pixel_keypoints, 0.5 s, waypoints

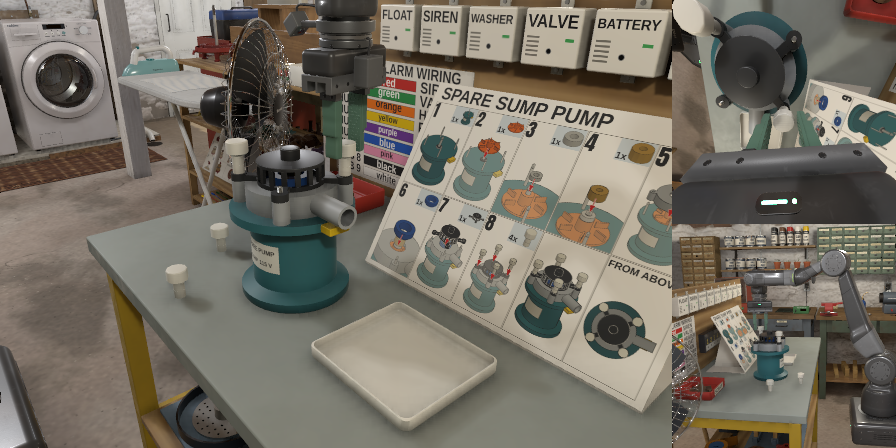R 12 -102 678, 0 91 41, 63 -32 71, 36. Base. Camera 396, -1 -91 -41

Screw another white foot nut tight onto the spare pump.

R508237500514390493503373507 B500500500
